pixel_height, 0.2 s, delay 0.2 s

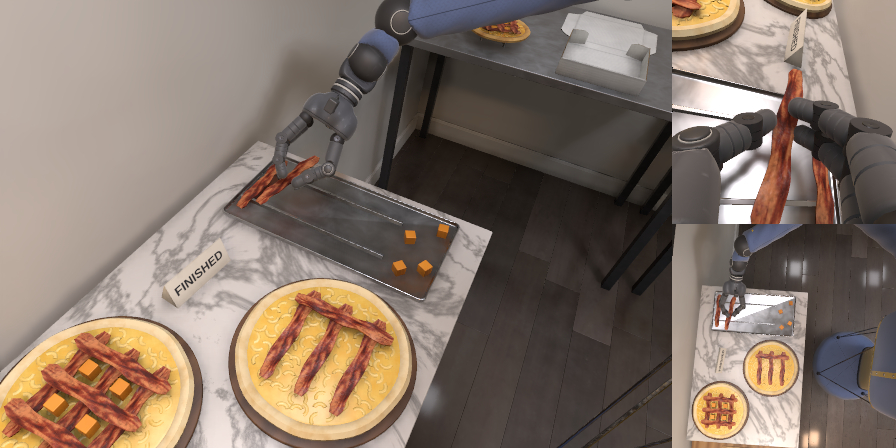R -47 612 718, -52 61 -59, -85 -29 44, 13, tips 0 -19 177, 15 13 177, -15 20 179. Base. Camera 702, 5 72 69, 100 -6 0

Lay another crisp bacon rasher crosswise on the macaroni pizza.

R297192110502535498487t500504499m500493498 B500500500
